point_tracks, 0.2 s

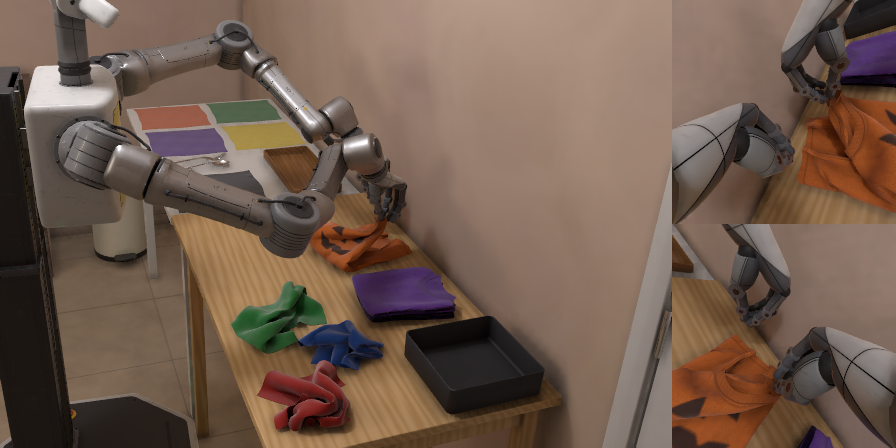R 120 -21 1964, -4 90 44, 71 -28 64, 0, tips 18 44 133, 25 58 135, 7 61 135, -11 55 131. L 94 -79 2080, -4 90 44, -95 -17 25, 0, tips 19 -49 132, 25 -58 135, 7 -56 134, -11 -55 131. Base. Camera 1747, 4 -90 -44
0: (385.9, 170.8, 1.911)
1: (379.9, 215.8, 1.958)
2: (385.2, 213.6, 1.971)
3: (0.018, 0.044, 0.133)
4: (0.025, 0.058, 0.135)
5: (0.007, 0.061, 0.135)
6: (-0.011, 0.055, 0.131)
10: (372.8, 151.4, 2.027)
11: (366.4, 192.8, 2.082)
12: (373.6, 193.9, 2.077)
13: (0.019, -0.049, 0.132)
14: (0.025, -0.058, 0.135)
15: (0.007, -0.056, 0.134)
16: (-0.011, -0.055, 0.131)
base: (0.000, 0.000, 0.000)

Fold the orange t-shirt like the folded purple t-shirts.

0: (389.8, 176.1, 1.920)
1: (384.1, 220.8, 1.967)
2: (389.4, 218.5, 1.980)
3: (0.019, 0.056, 0.128)
4: (0.023, 0.050, 0.132)
5: (0.007, 0.057, 0.133)
6: (-0.011, 0.056, 0.131)
10: (376.5, 156.1, 2.036)
11: (370.3, 197.2, 2.092)
12: (377.5, 198.3, 2.087)
13: (0.019, -0.060, 0.128)
14: (0.023, -0.049, 0.132)
15: (0.007, -0.054, 0.133)
